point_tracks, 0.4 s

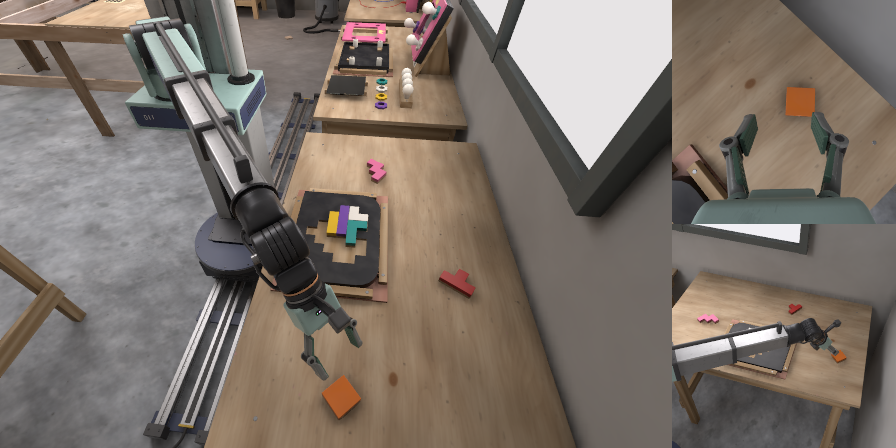R 4 230 554, 39 87 31, -74 50 -45, 69. Camera 642, 0 -67 -74
0: (308.7, 300.5, 0.517)
1: (355.4, 337.7, 0.574)
2: (318.0, 372.6, 0.534)

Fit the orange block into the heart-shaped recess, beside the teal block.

0: (311.8, 325.5, 0.497)
1: (358.7, 365.6, 0.550)
2: (316.7, 400.2, 0.514)
